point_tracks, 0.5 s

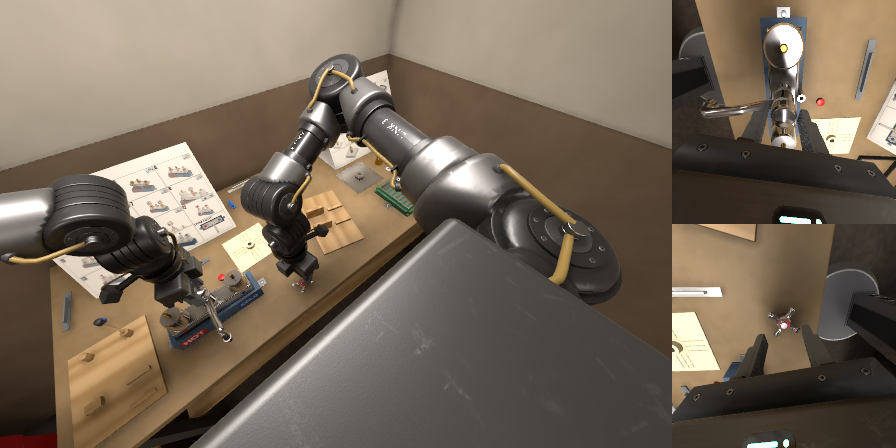R -99 138 614, 0 61 80, 79 48 -37, 48. L -320 158 520, 0 61 79, -44 -71 54, 41. Base. Camera 643, 0 -61 -79
0: (292.5, 251.3, 0.518)
1: (290.0, 266.5, 0.626)
2: (308.4, 280.6, 0.601)
10: (166.1, 268.0, 0.425)
11: (195.7, 280.0, 0.536)
12: (198.5, 302.9, 0.503)
base: (0.000, 0.000, 0.000)

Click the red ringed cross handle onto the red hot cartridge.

0: (292.7, 251.3, 0.518)
1: (290.2, 266.5, 0.626)
2: (308.6, 280.6, 0.601)
10: (166.8, 268.2, 0.425)
11: (198.0, 282.9, 0.533)
12: (197.0, 300.2, 0.508)
